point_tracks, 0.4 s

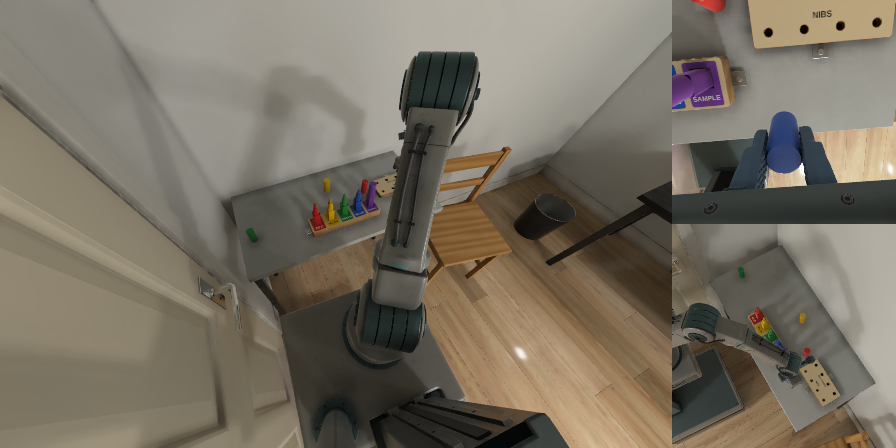R 258 -155 858, 1 57 82, 92 -33 21, 27. Base. Head -19 55. Camera 775, 0 -57 -82
0: (412.4, 155.7, 0.759)
1: (398.5, 183.5, 0.853)
2: (409.3, 179.8, 0.863)
base: (0.000, 0.000, 0.000)
head: (-0.330, 0.966)

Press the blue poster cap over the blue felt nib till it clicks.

0: (389.0, 143.5, 0.702)
1: (382.6, 173.0, 0.801)
2: (387.7, 171.0, 0.804)
